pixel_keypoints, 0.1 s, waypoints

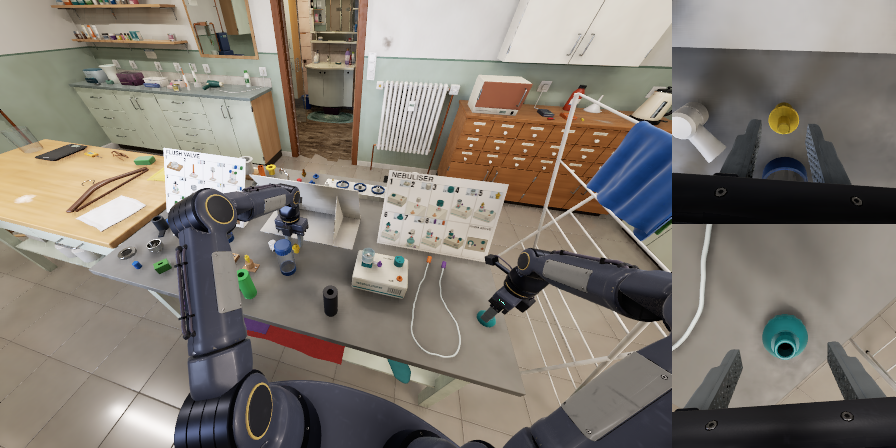R 472 256 667, 0 73 69, 85 -36 39, 77. L -160 70 874, 0 73 68, 95 22 -23, 40. Base. Head 14 43. Camera 708, 0 -73 -68

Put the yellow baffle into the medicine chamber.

R679595500647639500665614501 L454495512465531511452526511 B500500499 E498500
